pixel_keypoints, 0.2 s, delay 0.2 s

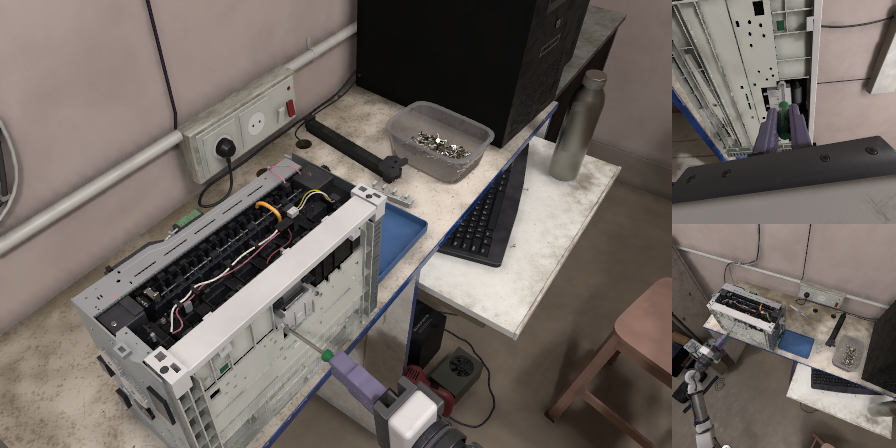R 8 167 651, -69 -51 52, -10 -64 -76, 15. Camera 1521, -1 -71 -70

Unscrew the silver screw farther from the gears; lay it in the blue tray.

R582822501504718492503707510
